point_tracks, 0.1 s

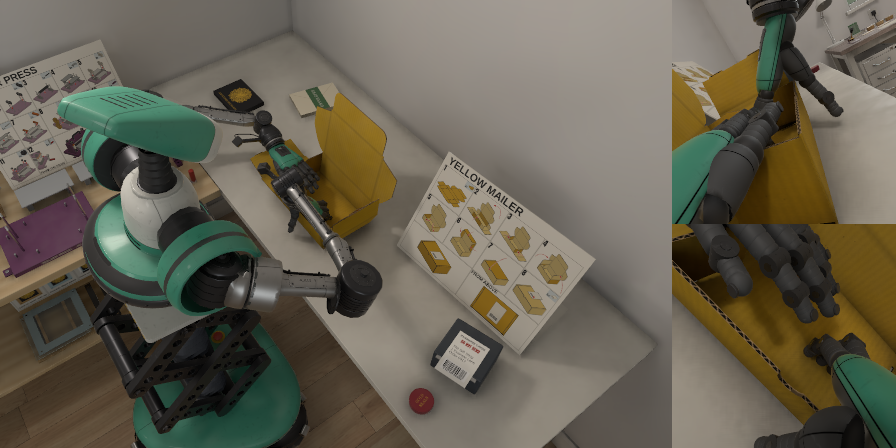R -109 10 1556, -25 77 58, 65 -31 69, 84, tips 23 35 127, 21 135 103, 5 134 101, -12 134 102, -31 125 83. L -134 -93 1658, 17 91 37, -59 -21 78, 28, tips 54 -105 73, 27 -143 97, 4 -153 102, -18 -145 98, -40 -124 84. Base. Camera 2061, -1 -61 -79
0: (305.2, 191.5, 1.486)
1: (281.8, 232.7, 1.520)
2: (308.4, 220.8, 1.592)
3: (0.023, 0.035, 0.127)
4: (0.021, 0.135, 0.103)
5: (0.005, 0.134, 0.101)
6: (-0.012, 0.134, 0.102)
7: (-0.031, 0.125, 0.083)
10: (280.7, 151.7, 1.613)
11: (284.7, 189.8, 1.676)
12: (293.4, 192.5, 1.639)
13: (0.054, -0.105, 0.073)
14: (0.027, -0.143, 0.097)
15: (0.004, -0.153, 0.102)
16: (-0.018, -0.145, 0.098)
17: (-0.040, -0.124, 0.084)
base: (0.000, 0.000, 0.000)

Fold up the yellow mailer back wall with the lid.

0: (307.7, 195.9, 1.504)
1: (282.2, 236.1, 1.528)
2: (306.8, 227.5, 1.603)
3: (0.023, 0.036, 0.126)
4: (0.021, 0.131, 0.105)
5: (0.004, 0.130, 0.107)
6: (-0.012, 0.131, 0.104)
7: (-0.031, 0.125, 0.084)
10: (281.0, 153.8, 1.622)
11: (284.4, 191.8, 1.685)
12: (293.4, 194.6, 1.646)
13: (0.057, -0.103, 0.075)
14: (0.027, -0.144, 0.096)
15: (0.004, -0.153, 0.103)
17: (-0.040, -0.121, 0.087)
